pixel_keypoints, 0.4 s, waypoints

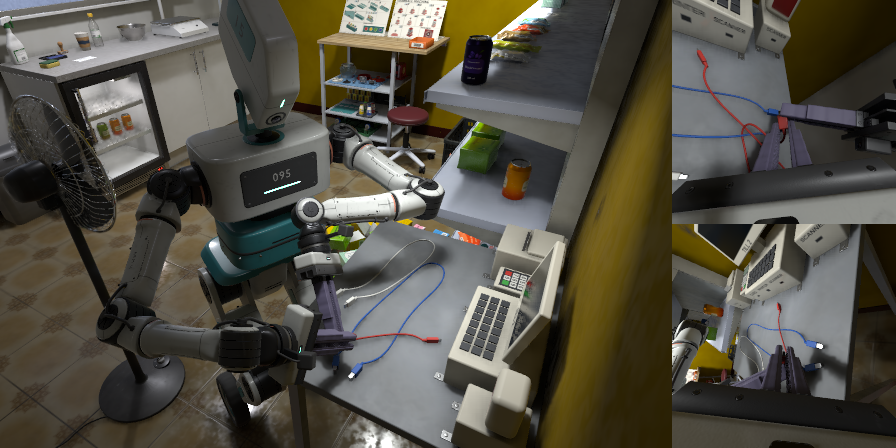R 22 232 844, 66 16 74, -28 96 4, 8. L -1 223 868, 24 95 -20, -41 -8 -91, 16. Base. Camera 745, -2 -83 -56

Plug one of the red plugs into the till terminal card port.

R466676496512657496506688497 L485576500496662508500660492 B500500500
